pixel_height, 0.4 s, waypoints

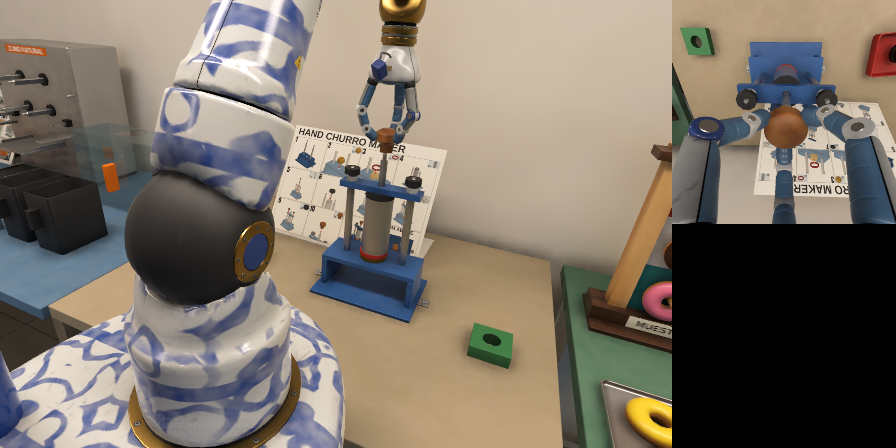R 106 168 735, 0 100 -1, -59 1 81, 35, tips 0 -23 145, 23 14 146, -22 13 145. Base. Camera 511, 2 44 90, 100 -5 0

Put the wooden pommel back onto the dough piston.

R387133342500500500485t500538474i455473456m545473457 B500500500
